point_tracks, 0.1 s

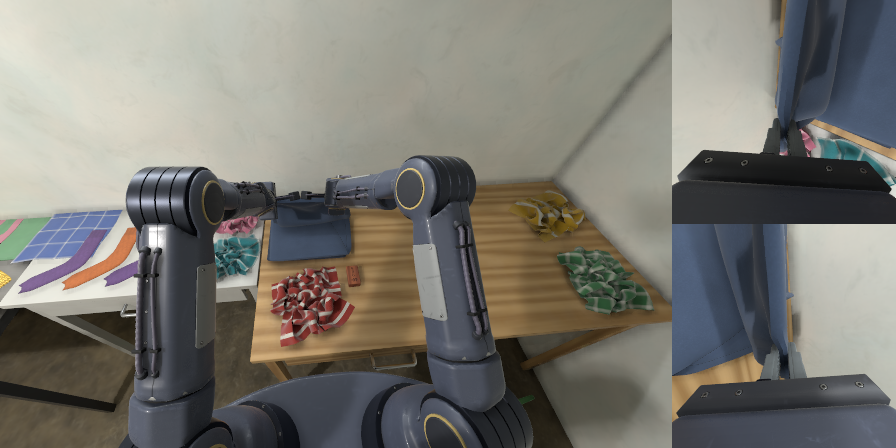R -9 -88 895, -7 -5 100, -7 -100 -6, 10. L -211 -73 882, -6 -5 100, 7 100 5, 9. Base. Head -6 49. Camera 1597, 0 -65 -76
0: (334.7, 195.4, 0.775)
1: (332.7, 201.7, 0.896)
2: (332.1, 192.8, 0.894)
10: (265.1, 200.0, 0.763)
11: (272.6, 205.6, 0.883)
12: (271.9, 197.1, 0.882)
base: (0.000, 0.000, 0.000)
head: (-0.098, 0.851)

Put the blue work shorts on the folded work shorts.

0: (335.6, 203.4, 0.779)
1: (333.4, 208.5, 0.899)
2: (332.9, 200.9, 0.898)
10: (265.9, 207.9, 0.766)
11: (273.3, 212.2, 0.886)
12: (272.7, 204.9, 0.885)
base: (0.000, 0.000, 0.001)
